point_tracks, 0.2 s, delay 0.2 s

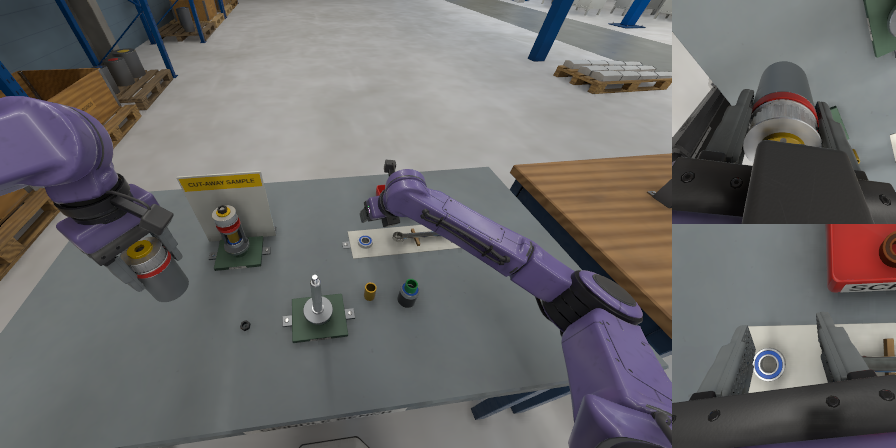R 106 -25 731, -15 16 98, 97 -19 18, 58. L -283 65 419, 0 70 72, 51 -62 60, 55. Base. Head -7 46. Camera 592, 0 -70 -72
0: (389.7, 203.2, 0.614)
1: (360.6, 216.3, 0.724)
2: (387.8, 211.1, 0.738)
10: (105.6, 208.0, 0.332)
11: (173.8, 248.7, 0.441)
12: (129.3, 283.2, 0.396)
base: (0.000, 0.000, 0.000)
head: (-0.120, 0.801)

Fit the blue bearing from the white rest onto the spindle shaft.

0: (382.3, 212.0, 0.598)
1: (353.2, 224.7, 0.707)
2: (380.8, 218.7, 0.722)
10: (104.3, 206.7, 0.330)
11: (170.5, 249.9, 0.436)
12: (131.7, 279.9, 0.397)
